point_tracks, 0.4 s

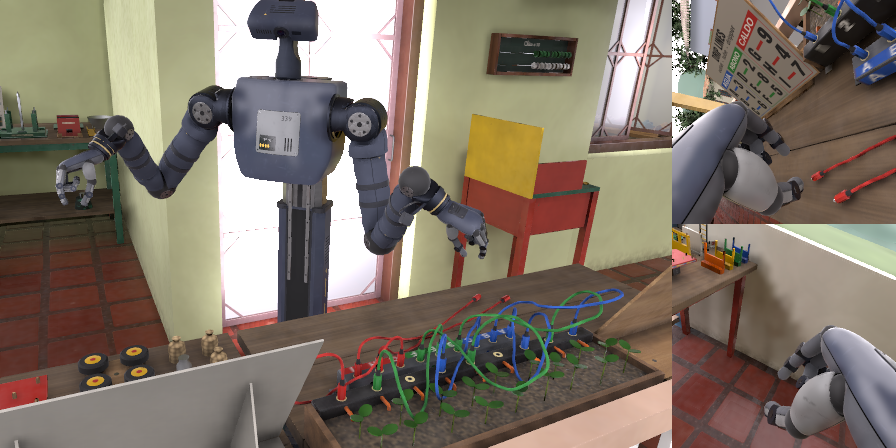R -645 -59 1320, 1 100 -7, -83 -3 -56, 15, tips 15 25 124, 15 68 126, 6 43 74, -10 40 66, -21 39 59. L 322 69 1265, 34 76 56, -80 -8 60, 15, tips 15 -26 124, 15 -68 126, 7 -44 74, -10 -40 66, -21 -39 60. Base. Camera 611, 4 -95 -32
0: (74.9, 151.0, 1.329)
1: (81.6, 199.4, 1.330)
2: (65.8, 198.6, 1.310)
3: (0.015, 0.025, 0.124)
4: (0.015, 0.068, 0.126)
5: (0.006, 0.043, 0.074)
6: (-0.010, 0.040, 0.066)
7: (-0.021, 0.039, 0.059)
10: (460.6, 213.2, 1.198)
11: (464.2, 251.3, 1.275)
12: (478.3, 252.9, 1.255)
13: (0.015, -0.026, 0.124)
14: (0.015, -0.068, 0.126)
15: (0.007, -0.044, 0.074)
16: (-0.010, -0.040, 0.066)
17: (-0.021, -0.039, 0.060)
base: (0.000, 0.000, 0.000)

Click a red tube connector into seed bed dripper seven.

0: (74.9, 151.1, 1.329)
1: (81.4, 199.4, 1.330)
2: (65.9, 198.6, 1.311)
6: (-0.010, 0.041, 0.065)
10: (463.3, 243.6, 1.254)
11: (470.6, 270.5, 1.344)
12: (483.5, 273.3, 1.321)
14: (0.015, -0.069, 0.125)
